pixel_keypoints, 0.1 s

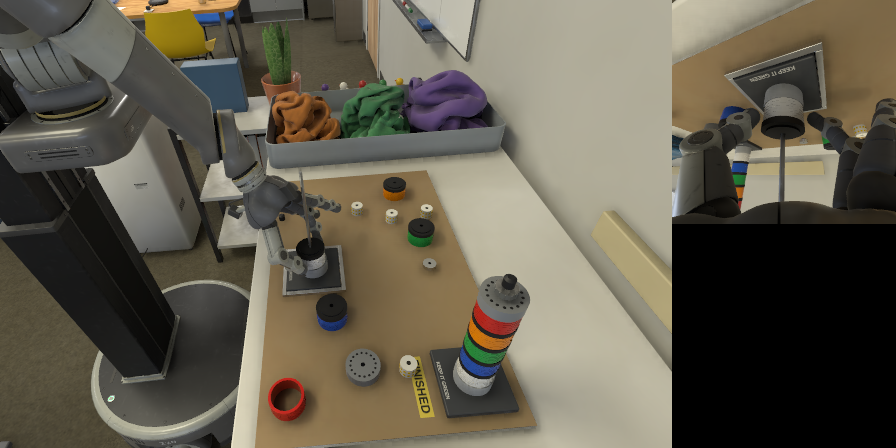R -58 53 776, 52 73 45, 32 -65 69, 65, tips 0 -45 176, 30 119 162, 0 43 178, -30 119 162. Base. Camera 626, -5 -74 -67

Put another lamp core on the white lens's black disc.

R423459488450551486467505493t500499500i500504496m500500500r500505496 B500500500
